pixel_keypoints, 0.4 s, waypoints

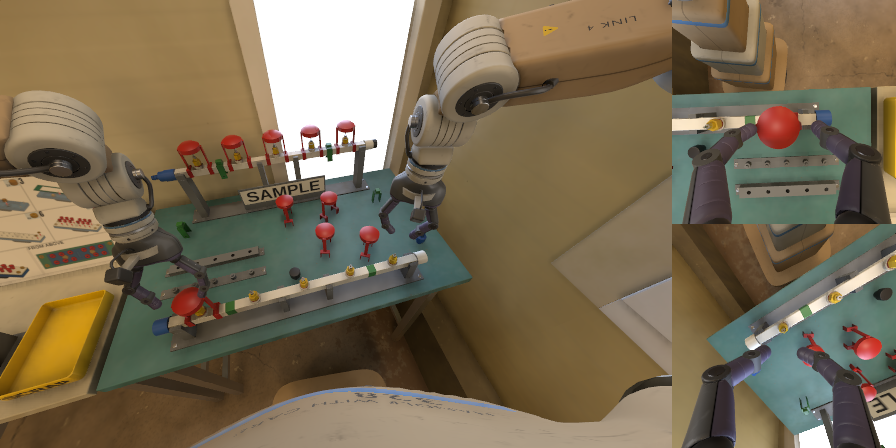R 144 15 484, 0 66 75, -95 -23 19, 30, tips 0 -23 146, 0 23 146. L -304 140 431, 7 85 52, -96 20 -20, 63, tips 0 40 146, 0 -40 147. Base. Camera 587, 0 -66 -75

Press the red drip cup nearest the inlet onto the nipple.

R581444500579514499553504502i500500500 L293534480295620472349604483t500500500i500499500 B500500500
